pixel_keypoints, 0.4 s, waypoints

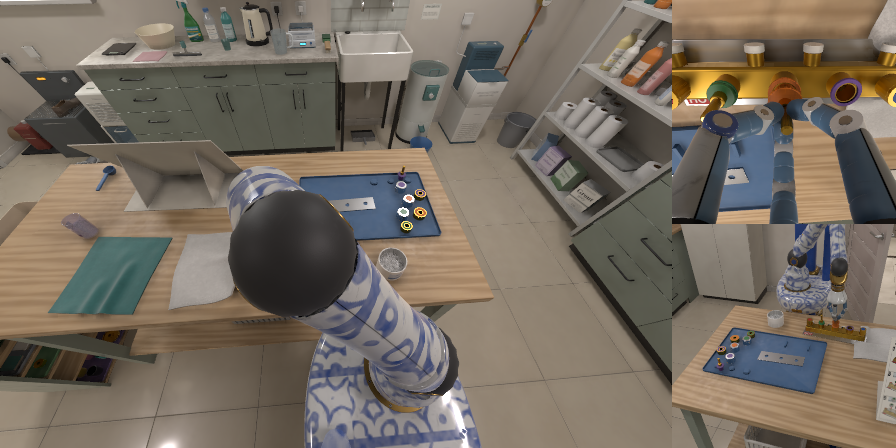R -145 73 690, -3 57 82, -87 -43 26, 4, tips 0 -9 146, 11 5 147, -8 4 147. Base. Head -4 54. Camera 1588, 0 -59 -81

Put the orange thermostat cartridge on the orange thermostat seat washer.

R443506519452541518447537514t500511494i482491489m518492489 B500500500
